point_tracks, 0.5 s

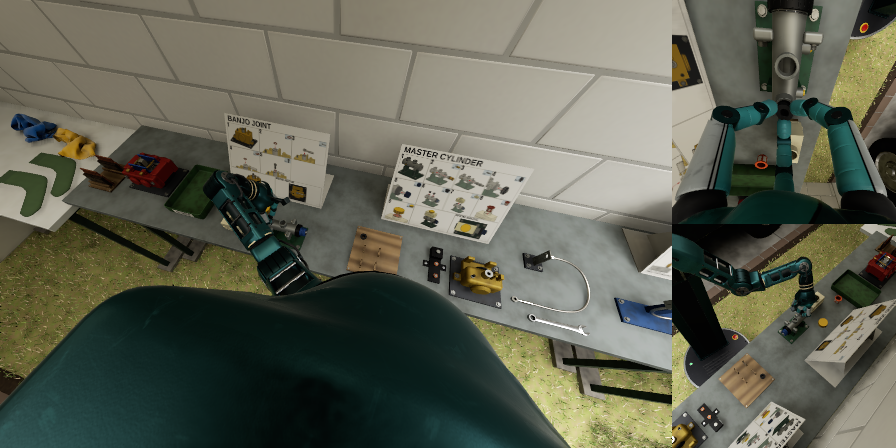R -240 -27 790, 0 49 87, -67 65 -36, 17, tips 0 -18 152, 15 9 152, -13 8 152. Base. Camera 801, 0 -49 -87
0: (256.4, 195.2, 0.685)
1: (271.0, 212.1, 0.797)
2: (262.8, 218.7, 0.783)
3: (0.000, -0.018, 0.152)
4: (0.015, 0.009, 0.152)
5: (-0.013, 0.008, 0.152)
base: (0.000, 0.000, 0.000)

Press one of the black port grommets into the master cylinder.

0: (257.3, 197.1, 0.693)
1: (270.0, 214.8, 0.802)
2: (265.0, 218.9, 0.794)
3: (0.000, -0.014, 0.150)
4: (0.009, 0.004, 0.150)
5: (-0.008, 0.005, 0.150)
